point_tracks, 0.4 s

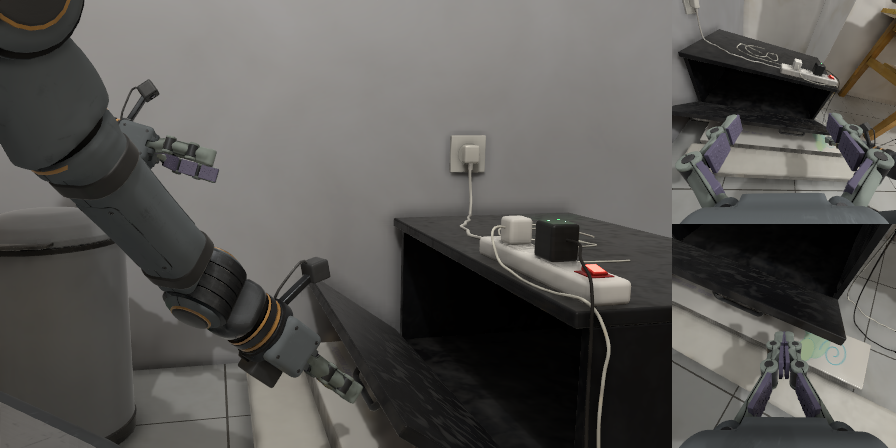R 11 194 725, 61 58 54, 58 13 -80, 0. L -179 -84 917, 96 27 12, 16 -13 -98, 106. Camera 527, 0 -99 -16
0: (277.4, 338.2, 0.660)
1: (339.6, 383.4, 0.733)
2: (349.7, 389.2, 0.717)
10: (135.8, 144.9, 0.903)
11: (214.0, 157.5, 0.856)
12: (216.8, 175.9, 0.979)

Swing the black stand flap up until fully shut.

0: (278.1, 375.7, 0.667)
1: (339.6, 416.8, 0.740)
2: (349.6, 423.3, 0.724)
10: (137.2, 173.3, 0.910)
11: (214.8, 187.5, 0.863)
12: (217.5, 201.9, 0.986)
